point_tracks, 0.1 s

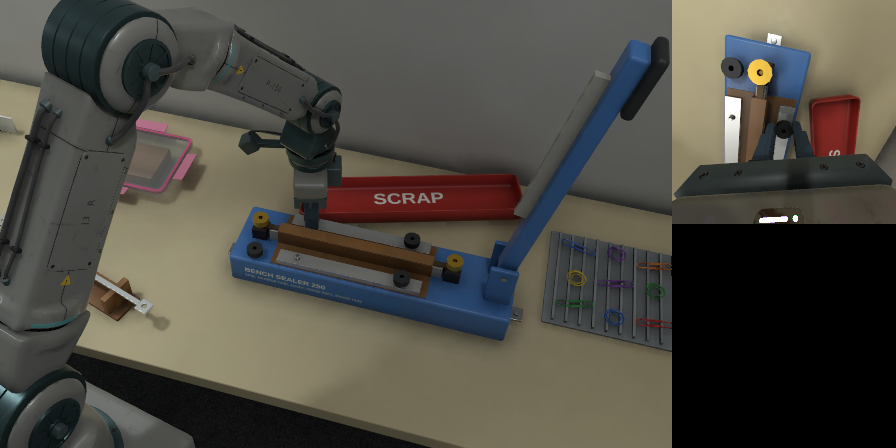R -37 -15 1171, -1 66 75, 0 -75 66, 24. Base. Camera 951, 2 -66 -75
0: (309.6, 157.4, 1.081)
1: (310.8, 223.9, 1.157)
2: (311.3, 203.1, 1.185)
base: (0.000, 0.000, 0.000)

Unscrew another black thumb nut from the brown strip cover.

0: (309.1, 156.4, 1.081)
1: (313.2, 217.1, 1.165)
2: (307.3, 208.6, 1.177)
